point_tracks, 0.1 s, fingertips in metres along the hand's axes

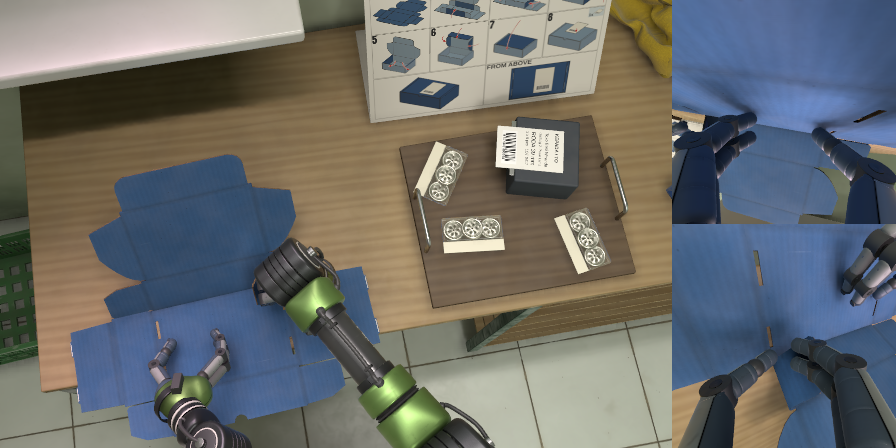R -94 115 1327, -41 24 88, -89 9 -44, 14, tips 0 -16 146, 12 16 147, -12 14 146. L -239 202 1329, 0 -61 79, -99 12 9, 60, tips 0 39 145, 12 -38 147, -12 -38 147. Base. Camera 1354, 0 -27 -96
0: (306.0, 278.5, 1.222)
1: (288.2, 290.0, 1.335)
2: (269.6, 292.6, 1.320)
3 thumb: (0.000, -0.016, 0.146)
4 index: (0.012, 0.016, 0.147)
5 middle: (-0.012, 0.014, 0.146)
10: (181.9, 398.9, 1.233)
11: (169.7, 345.4, 1.332)
12: (216.0, 340.5, 1.325)
13 thumb: (0.000, 0.039, 0.145)
14 index: (0.012, -0.038, 0.147)
15 middle: (-0.012, -0.038, 0.147)
base: (0.000, 0.000, 0.000)

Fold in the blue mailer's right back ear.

0: (288.8, 269.0, 1.231)
1: (273.0, 282.9, 1.344)
2: (254.1, 285.5, 1.329)
3 thumb: (0.000, -0.017, 0.146)
4 index: (0.012, 0.015, 0.146)
5 middle: (-0.012, 0.015, 0.147)
10: (183.3, 399.3, 1.241)
11: (170.3, 347.1, 1.341)
12: (217.6, 342.0, 1.334)
14 index: (0.012, -0.043, 0.148)
15 middle: (-0.012, -0.038, 0.146)
